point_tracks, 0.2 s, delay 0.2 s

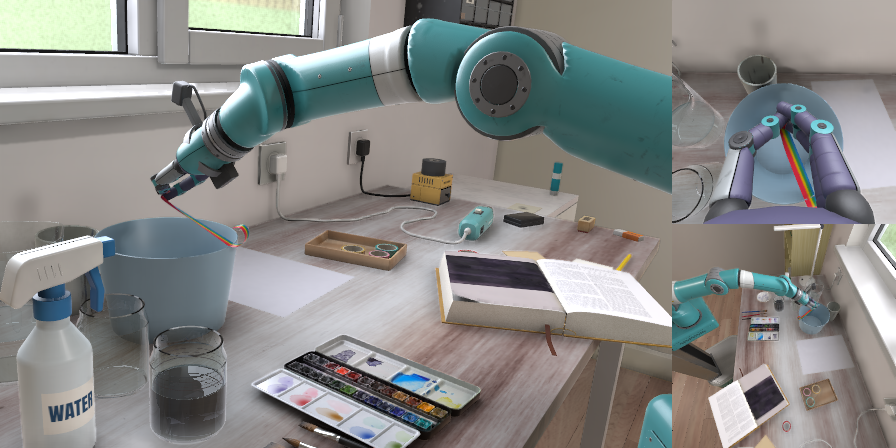R -218 -47 831, -68 40 61, 55 -27 79, 0, tips 0 -2 121, 10 0 124, -10 2 125. Camera 1132, 7 -96 -27
0: (218.4, 141.4, 0.757)
1: (158.5, 187.6, 0.823)
2: (170.3, 184.0, 0.839)
3: (0.000, -0.002, 0.121)
4: (0.010, 0.000, 0.124)
5: (-0.010, 0.002, 0.125)

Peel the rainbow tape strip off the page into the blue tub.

0: (214.3, 84.9, 0.732)
1: (150.4, 131.8, 0.798)
2: (162.8, 129.2, 0.814)
3: (0.000, 0.008, 0.116)
4: (0.010, -0.010, 0.119)
5: (-0.010, -0.009, 0.119)
